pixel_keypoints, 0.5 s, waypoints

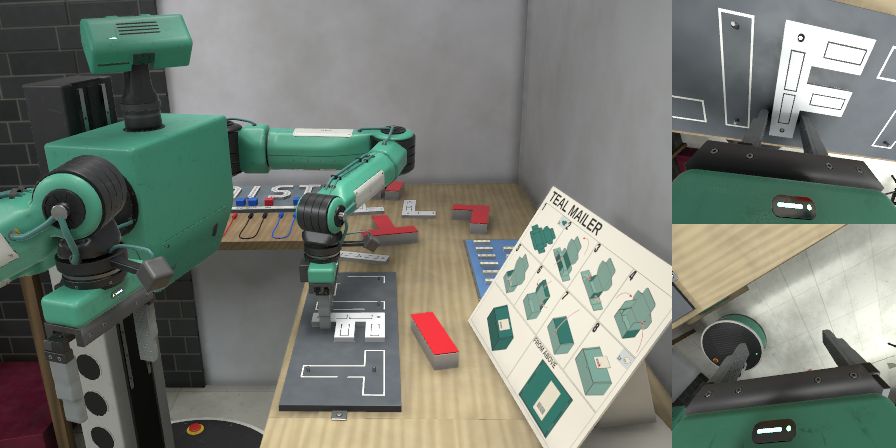R -243 169 700, 4 94 34, -35 33 -87, 110. L -18 176 1232, 5 94 34, -8 34 -94, 47. Base. Camera 606, -4 -94 -34

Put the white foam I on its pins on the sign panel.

R261579500 L488529497489628497492604497 B500500500
